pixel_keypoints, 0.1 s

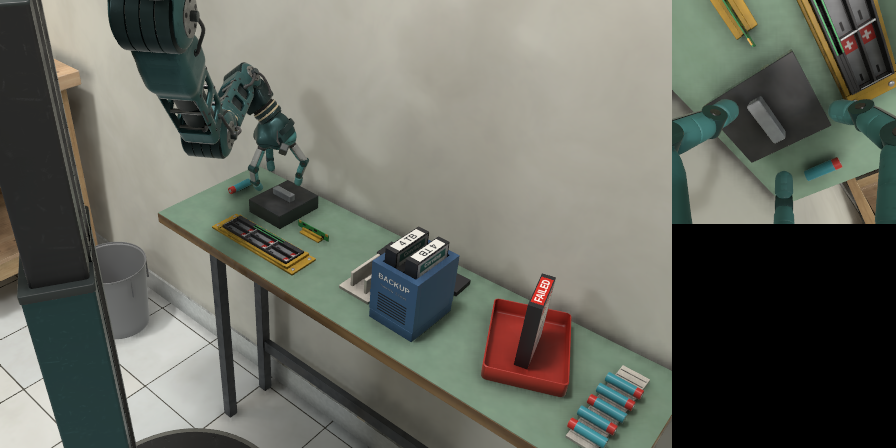R -142 -111 1634, -2 83 56, -97 -15 17, 89, tips 0 -53 152, 45 26 152, -46 26 152. Base. Camera 927, 3 -83 -56

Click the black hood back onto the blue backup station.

R439364503464437502417427503t500500500i500501500m500500500 B500500500
